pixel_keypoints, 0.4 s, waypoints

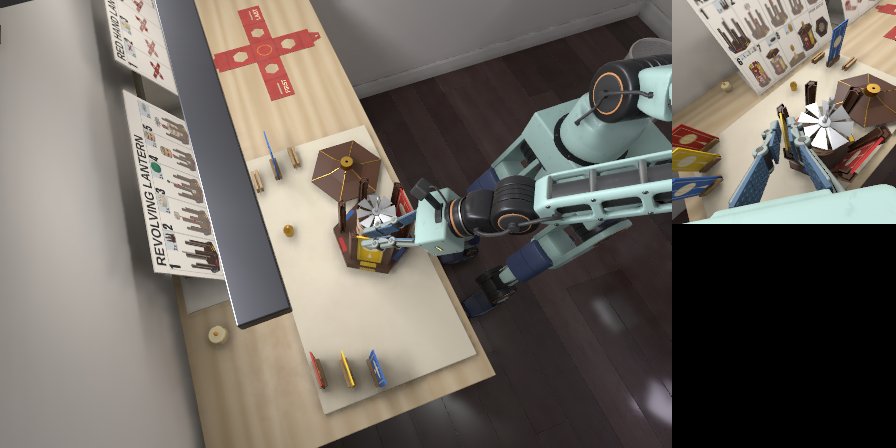R 74 27 786, -68 19 71, 17 -90 41, 13. Base. Camera 893, -3 -42 -91

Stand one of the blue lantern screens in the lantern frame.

R588501494536527496538508493 B500500500
